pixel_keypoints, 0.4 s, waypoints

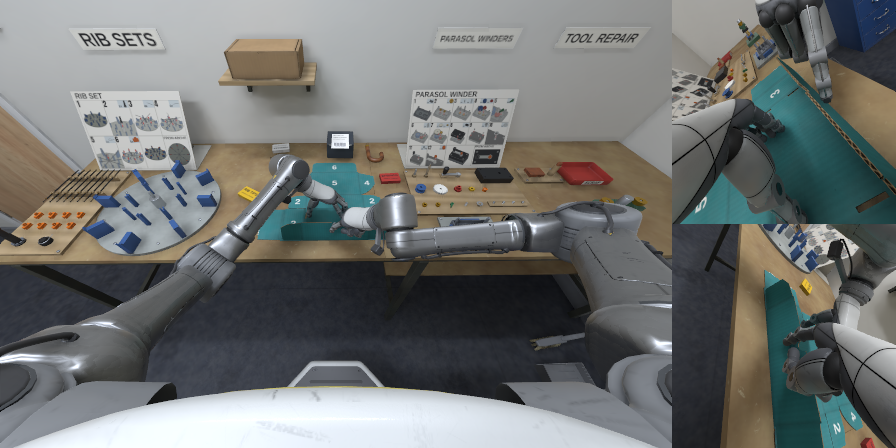R 60 39 702, 12 48 87, -85 -41 34, 0, tips 27 85 102, 35 126 128, 6 44 71, -10 41 63. L -35 -29 803, 3 61 79, -100 2 2, 104, tips 9 10 132, 25 -112 135, 6 -114 135, -11 -113 131. Base. Head 0 52. Camera 622, 0 -62 -78

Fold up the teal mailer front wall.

R530458584534494563528494559t500500500i493497501m500500499r500500500 L488455512474490508504490511t501495501m501502501 B499499500
